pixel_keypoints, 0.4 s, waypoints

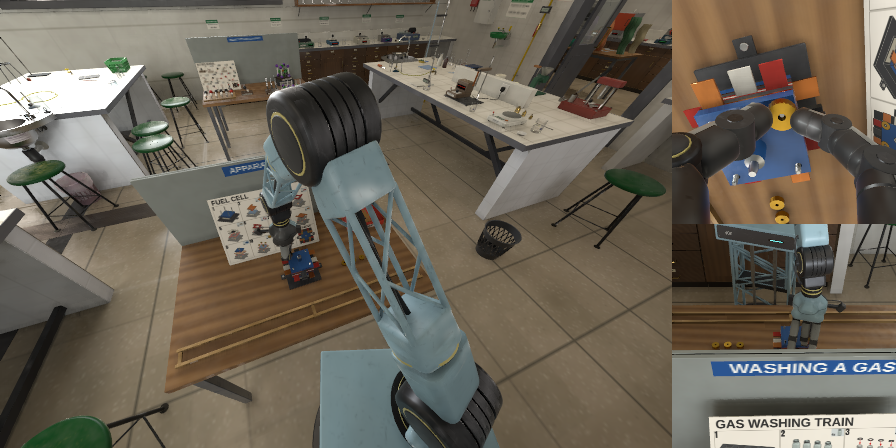R -195 115 921, -1 69 73, -7 -73 68, 13, tips 0 -21 174, 30 114 166, 0 15 175, -30 119 162. Camera 1643, 0 -69 -73

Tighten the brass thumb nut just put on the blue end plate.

R447512500451543508454538494t500517493i500495504m500477491r500486509
